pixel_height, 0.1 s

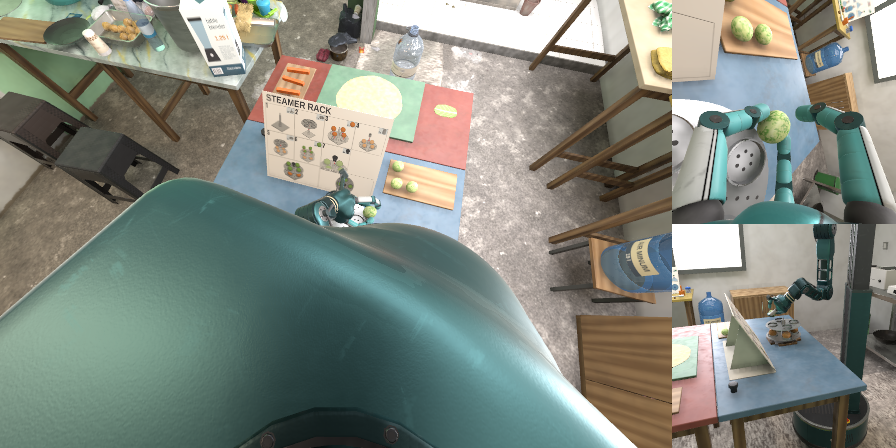R 110 651 287, 84 53 13, 39 -42 -82, 38, tips 0 -28 152, 21 12 150, -26 15 152. Base. Head 37 70. Camera 793, 0 94 35, 100 0 0

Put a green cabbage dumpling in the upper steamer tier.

R362213142500504500485t500503499i500499500m505497498
